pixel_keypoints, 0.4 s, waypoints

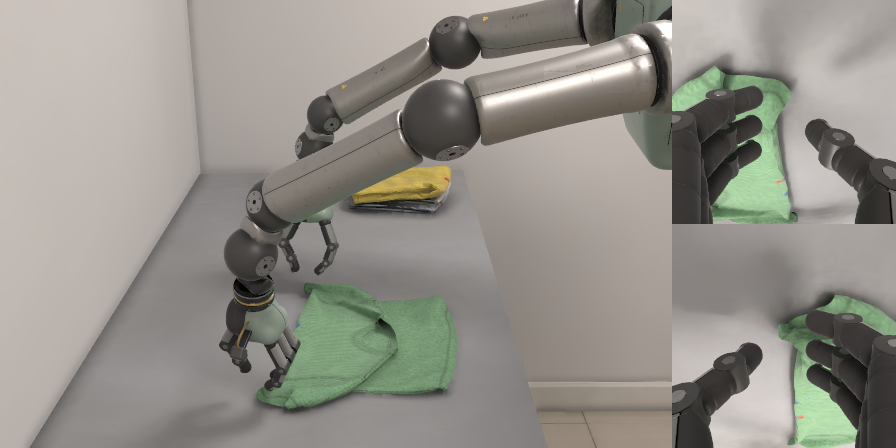R -56 81 1885, -6 100 4, 99 6 -10, 31, tips 0 -25 145, 23 24 147, 0 24 147, -23 24 147. L -119 225 1475, 1 79 62, -95 -18 24, 31, tips 0 25 145, 23 -24 147, 0 -24 147, -23 -24 147. Base. Camera 763, -3 -94 -33

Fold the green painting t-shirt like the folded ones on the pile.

R488446481475536485504533494t500500500i500500500m500500500r500500500 L441585500435676493459689485t500500500i500500500m500500500r500500500 B500500500
